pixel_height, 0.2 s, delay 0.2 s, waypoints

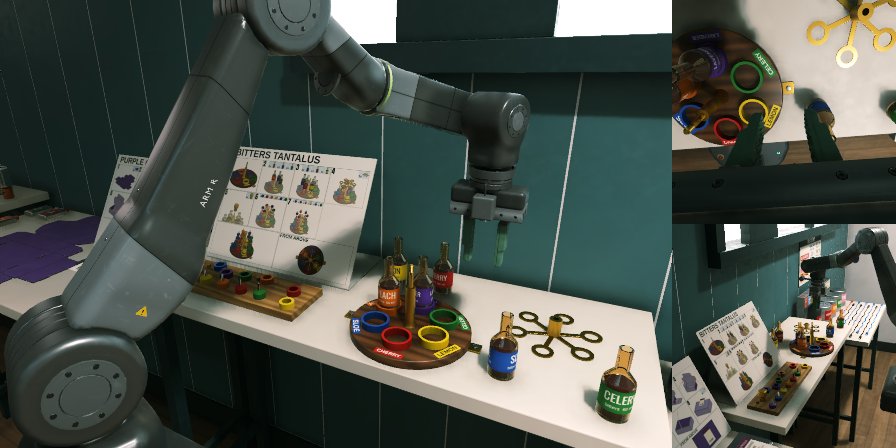R 236 322 698, -1 100 1, 87 1 -49, 38. Base. Camera 494, -1 35 94, 100 2 0

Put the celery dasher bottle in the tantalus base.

R537273174499500499500 B500500500
